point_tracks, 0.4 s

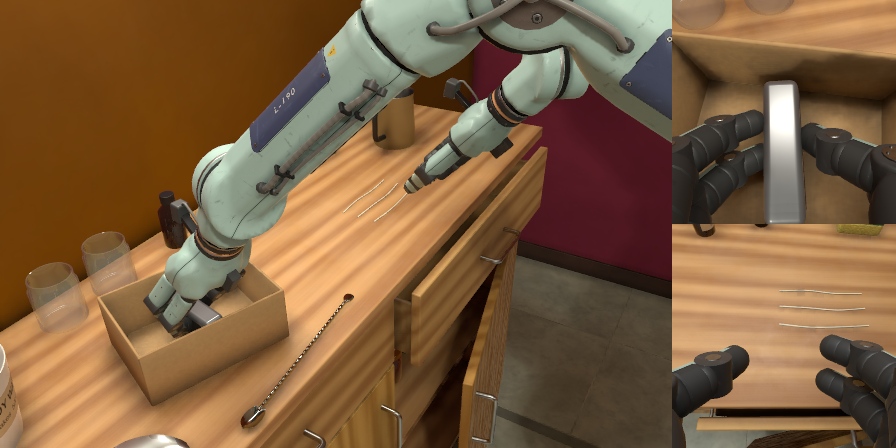R 151 -84 1033, -49 44 75, 60 -45 66, 56, tips 0 -40 176, 15 38 178, -15 38 178. L -202 115 879, -36 54 76, 67 -42 61, 23, tips 0 23 176, 15 -24 178, -15 -21 177. Camera 604, -5 -85 -52
0: (475.0, 131.9, 0.944)
1: (415.0, 181.6, 1.008)
2: (438.1, 163.2, 1.059)
3: (0.000, -0.040, 0.176)
4: (0.015, 0.038, 0.178)
5: (-0.015, 0.038, 0.178)
10: (208.2, 263.0, 0.788)
11: (203.2, 297.4, 0.892)
12: (178.4, 312.6, 0.866)
13: (0.000, 0.023, 0.176)
14: (0.015, -0.024, 0.178)
15: (-0.015, -0.021, 0.177)

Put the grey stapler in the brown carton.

0: (475.2, 131.7, 0.944)
1: (415.3, 181.4, 1.008)
2: (438.3, 163.1, 1.059)
10: (210.9, 274.0, 0.796)
11: (201.5, 309.3, 0.896)
12: (185.3, 319.4, 0.879)
13: (0.000, 0.010, 0.171)
14: (0.015, -0.012, 0.174)
15: (-0.015, -0.012, 0.174)
